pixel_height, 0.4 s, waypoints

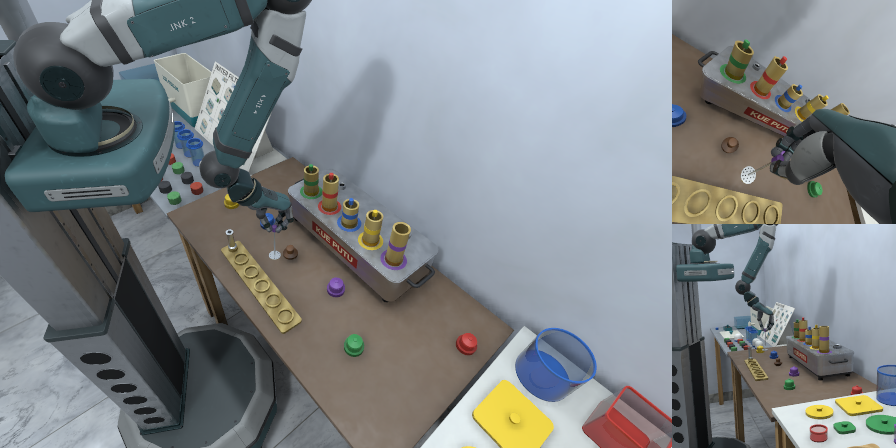R -117 683 643, -6 100 -2, 93 6 36, 4, tips 15 36 124, 24 55 126, 6 55 125. Camera 900, 4 72 69, 100 -6 0

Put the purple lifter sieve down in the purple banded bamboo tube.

R324208292500515500496t501510497i499494498m500496498
